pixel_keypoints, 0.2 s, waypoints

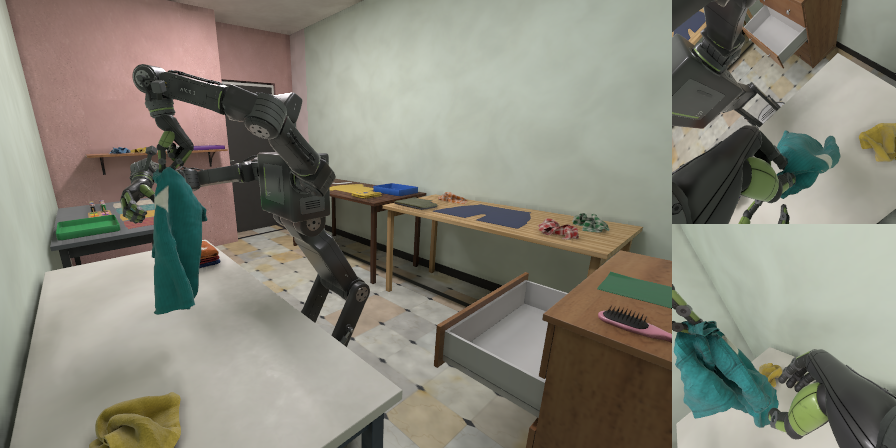R -544 -38 962, 72 66 -20, -46 23 -86, 38, tips 15 21 124, 21 73 125, 4 75 125, -12 75 122, -27 77 109. L -440 -142 853, -36 93 -3, -78 -32 -55, 0, tips 16 -37 124, 17 -52 126, 6 -45 62, -10 -43 56, -22 -42 51. Base. Camera 1370, -2 -96 -27

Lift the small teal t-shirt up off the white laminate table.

R299436507330472497306478493t500499500i500501500m500500500r500500500l499501500 L349355500328415499336420499t505461479i508538476m500500500r500500499l501501501 B500500500
